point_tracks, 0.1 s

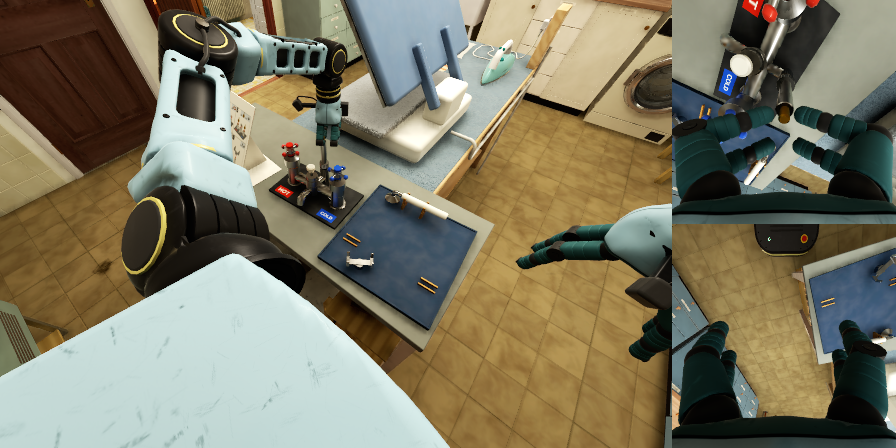R 301 82 313, 0 60 80, -59 -65 48, 112, tips 19 -66 131, 19 66 131, -19 66 131, -19 -66 131. L -17 -226 743, 1 61 79, 11 -78 61, 17, tips 19 16 109, 19 -17 109, -19 -17 109, -19 17 109. Base. Head 54 53. Camera 633, 0 -59 -81
0: (698.1, 235.7, 0.217)
1: (650.7, 338.7, 0.281)
2: (533.9, 252.7, 0.345)
3: (0.019, -0.066, 0.131)
4: (0.019, 0.066, 0.131)
5: (-0.019, 0.066, 0.131)
6: (-0.019, -0.066, 0.131)
10: (327.7, 102.2, 0.649)
11: (329.8, 139.7, 0.755)
12: (328.1, 147.4, 0.732)
13: (0.019, 0.016, 0.109)
14: (0.019, -0.017, 0.109)
15: (-0.019, -0.017, 0.109)
16: (-0.019, 0.017, 0.109)
base: (0.000, 0.000, 0.000)
head: (0.942, 0.933)

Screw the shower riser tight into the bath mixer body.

0: (698.0, 235.7, 0.217)
1: (650.5, 338.6, 0.282)
2: (533.9, 252.6, 0.345)
10: (326.4, 100.3, 0.653)
11: (326.1, 138.0, 0.759)
12: (330.7, 145.1, 0.738)
14: (0.019, -0.016, 0.109)
15: (-0.019, -0.016, 0.109)
